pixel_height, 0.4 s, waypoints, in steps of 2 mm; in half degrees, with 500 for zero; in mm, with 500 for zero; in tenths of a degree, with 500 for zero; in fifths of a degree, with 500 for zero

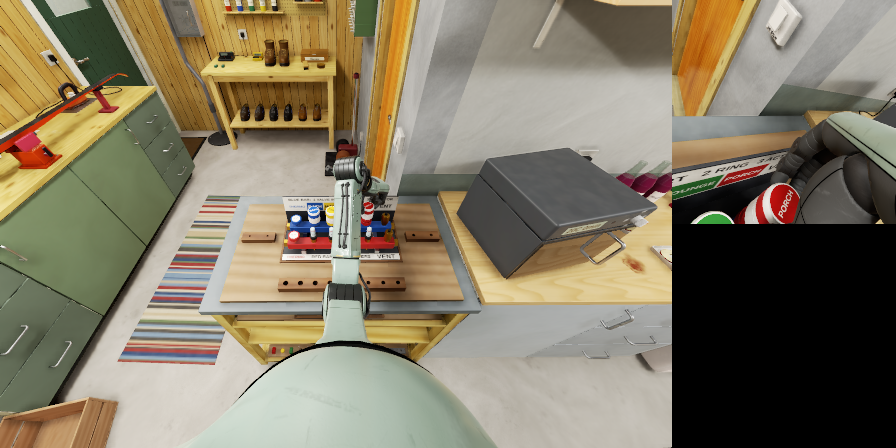R 117 630 631, 0 100 0, 76 0 65, 35, tips 20 27 148, 30 81 150, 8 81 149, -13 51 67. Base. Head 7 49. Camera 1680, 0 75 66, 100 0 0

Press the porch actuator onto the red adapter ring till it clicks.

R367208518500500500486t502524493i498487496m500491497r500500500 B500500500 E500500
